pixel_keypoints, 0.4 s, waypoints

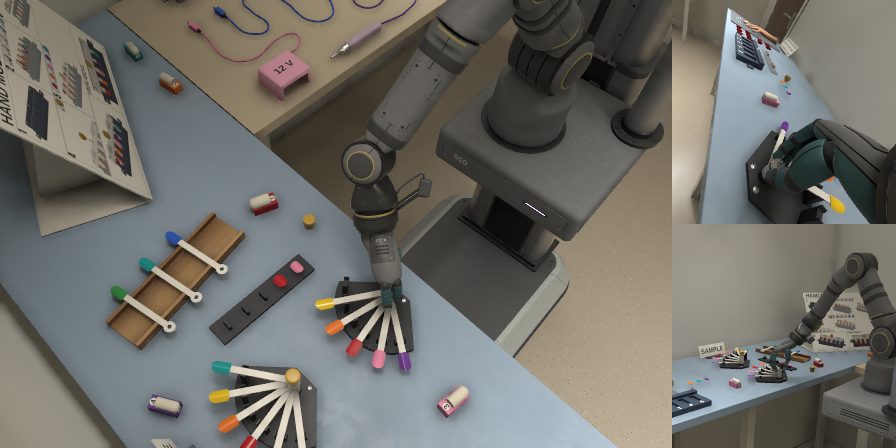R 88 101 967, 14 56 81, 2 82 -57, 14, tips 13 25 105, 18 51 106, 4 51 104. Base. Camera 1717, 1 -54 -84

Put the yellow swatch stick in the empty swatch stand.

R549536501555576505557618496t500494500i500508499m500511501 B500500500
